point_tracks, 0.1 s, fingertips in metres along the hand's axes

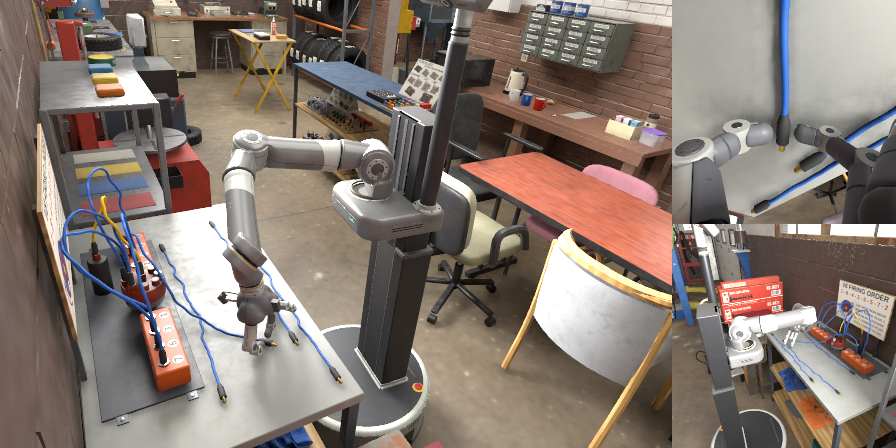R -189 312 1222, 9 85 52, 31 -52 80, 22, tips 0 -24 158, 30 125 157, 0 21 161, -30 125 157. Base. Camera 904, 7 -86 -50
0: (255.9, 306.1, 1.160)
1: (260.3, 346.2, 1.205)
2: (267.2, 334.8, 1.239)
3 thumb: (0.000, -0.024, 0.158)
4 index: (0.030, 0.125, 0.157)
5 middle: (0.000, 0.021, 0.161)
6 ring: (-0.030, 0.125, 0.157)
base: (0.000, 0.000, 0.000)

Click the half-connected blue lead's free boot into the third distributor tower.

0: (256.0, 308.3, 1.164)
1: (260.3, 348.3, 1.208)
2: (267.2, 336.7, 1.243)
6 ring: (-0.030, 0.125, 0.156)
